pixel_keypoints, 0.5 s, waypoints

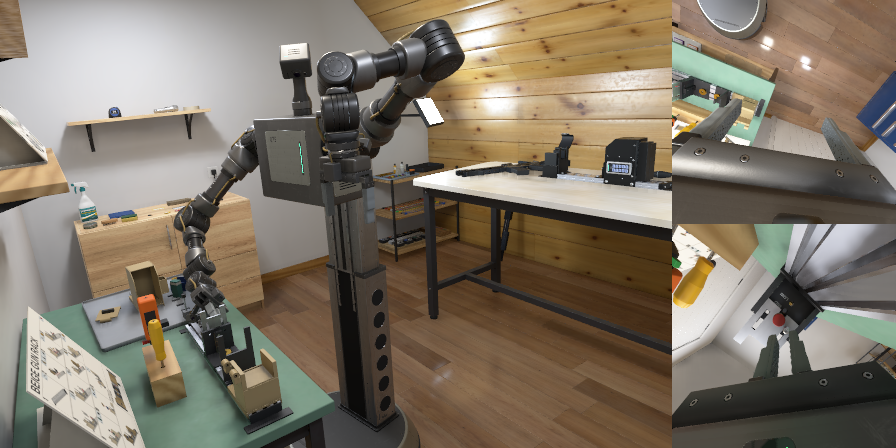R -335 271 1321, 46 36 -81, 51 64 57, 16. L 27 -22 983, 9 96 27, 66 14 -74, 110. Base. Camera 1527, -9 -96 -27

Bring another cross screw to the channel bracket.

R371598499375621496386634501 L507398500 B500500500
